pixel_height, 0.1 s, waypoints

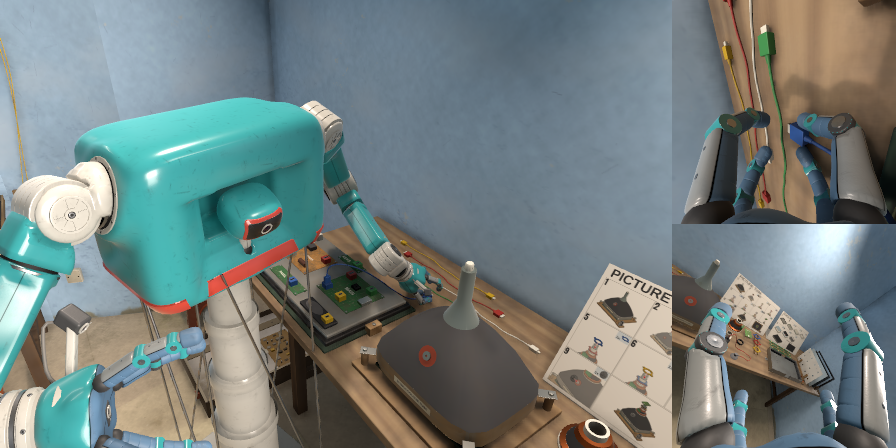R -134 346 304, 96 7 27, 27 -1 -96, 126, tips 0 -73 123, 72 0 123, 0 72 123, -72 0 123. L 266 782 1070, 64 70 32, -12 50 -85, 42, tips 0 27 123, 28 0 123, 0 -28 123, -28 0 123. Base. Camera 801, 0 47 88, 100 0 0

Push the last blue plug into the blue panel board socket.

R195397453 L428290017500500500501t500501500i499500500m500501500r500500500 B500500501
